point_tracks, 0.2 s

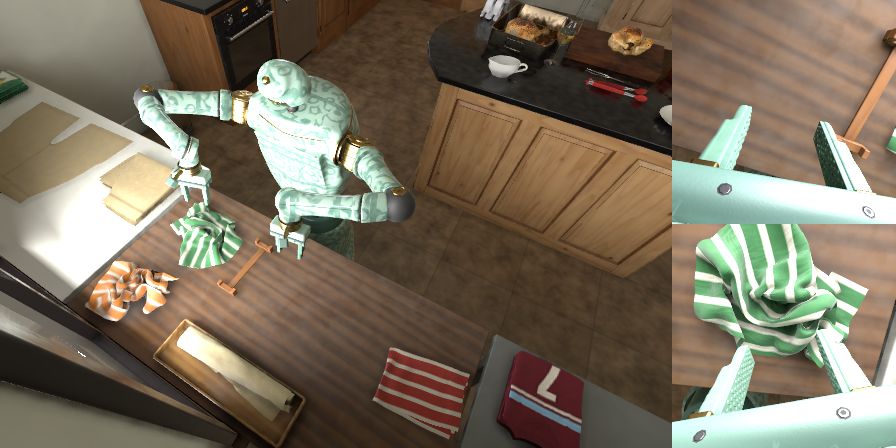R -481 -86 1214, -10 70 71, -98 -19 4, 59. L -144 86 1103, -10 70 71, -93 -32 18, 59. Base. Camera 1920, 2 -58 -81
0: (189.8, 170.2, 1.129)
1: (207.3, 200.3, 1.212)
2: (185.3, 196.0, 1.216)
10: (289.4, 223.9, 1.018)
11: (277.8, 246.2, 1.110)
12: (300.6, 254.5, 1.096)
base: (0.000, 0.000, 0.000)

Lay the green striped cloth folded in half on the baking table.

0: (190.2, 170.1, 1.128)
1: (207.7, 200.2, 1.211)
2: (185.6, 195.9, 1.215)
10: (290.1, 223.9, 1.018)
11: (278.3, 246.3, 1.110)
12: (301.2, 254.6, 1.096)
base: (0.000, -0.036, 0.000)
